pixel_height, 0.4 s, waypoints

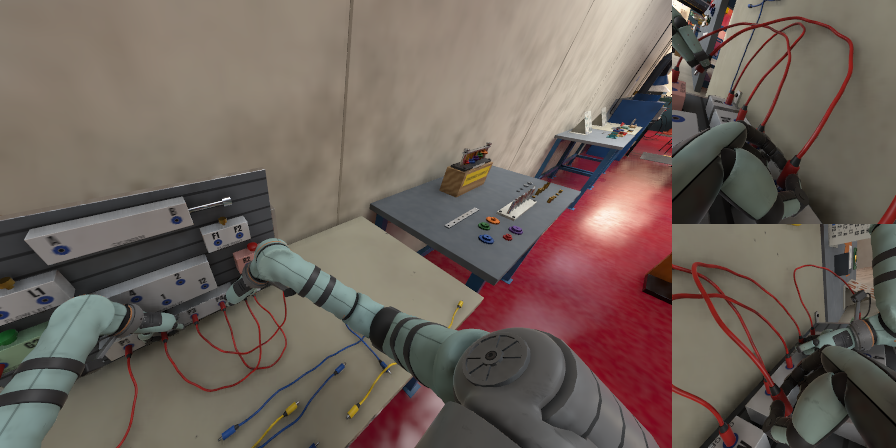R -225 508 384, -23 80 55, -79 18 -59, 3, tips 15 27 91, 15 47 92, 6 38 53. L -407 579 307, -30 94 15, -83 -18 -53, 5, tips 18 -27 91, 16 -50 92, 6 -38 53. Base. Head -38 31. Camera 637, 3 57 82, 100 -5 0

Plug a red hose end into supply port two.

R242294130500500500497t501510495i502490494m500500500 L165336058511499500508t497505500i499494500m500502506 B500500500
